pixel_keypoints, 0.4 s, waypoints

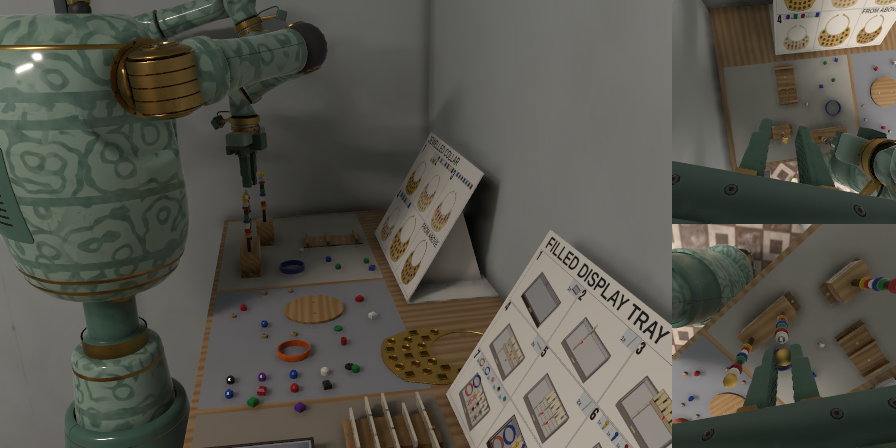R -201 -100 1534, 4 95 32, 35 -32 88, 15. L -153 -352 1617, 41 89 20, -24 32 -92, 26. Base. Camera 591, -4 -95 -32

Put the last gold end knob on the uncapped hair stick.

R407360502408437504414434500 L416217500 B500500500
